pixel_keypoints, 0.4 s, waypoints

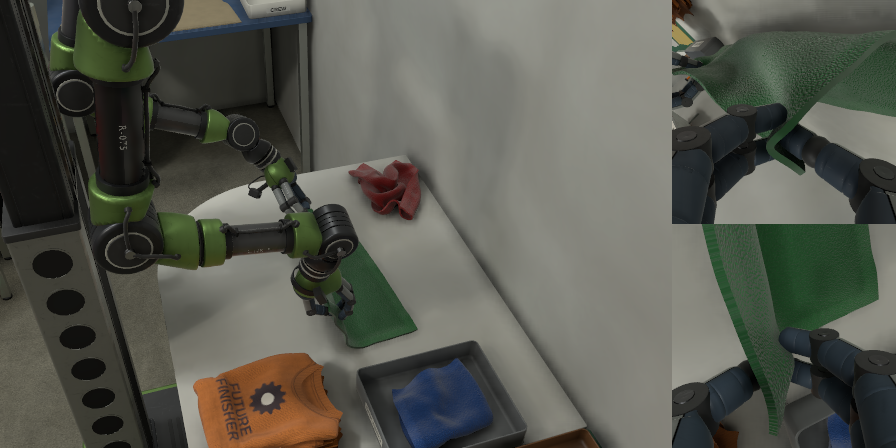R 2 169 1420, 33 58 75, 92 -36 -13, 0, tips 0 -5 142, 12 6 145, -12 5 144. L -65 -13 1597, 51 84 -17, 40 -6 92, 0, tips 0 5 141, 12 -6 144, -12 -6 144. Base. Camera 1152, 0 -76 -65

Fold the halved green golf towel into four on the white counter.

R495574505508628504517622505t500523486i500481490m500481489 L452420505479488507477488506t500480487i500518490m500516491
